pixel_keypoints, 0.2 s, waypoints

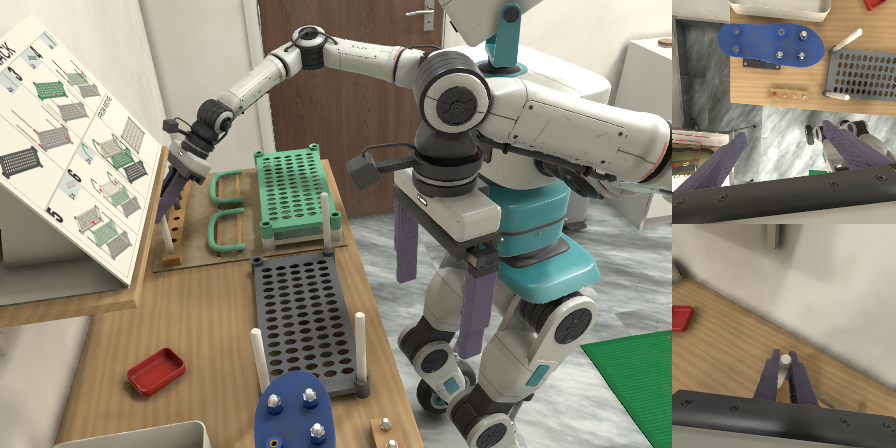R -406 -20 1223, -55 83 8, -56 -44 70, 15. L 116 95 638, 5 83 56, -39 -50 77, 128. Base. Camera 786, -5 -83 -56

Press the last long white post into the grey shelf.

R346396485320467489317461481 L604493500 B500500500
